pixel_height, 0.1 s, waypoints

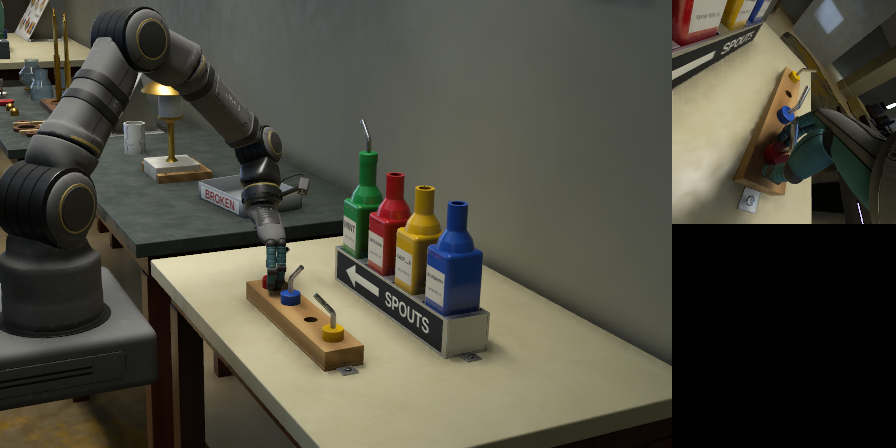R -88 531 1464, 0 100 0, 19 0 -98, 39, tips 13 13 105, 18 65 106, 4 65 106. Base. Camera 576, 1 29 96, 100 -2 0

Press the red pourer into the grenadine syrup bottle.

R273276045500500499472t500506499i500493499m500494499 B500500499
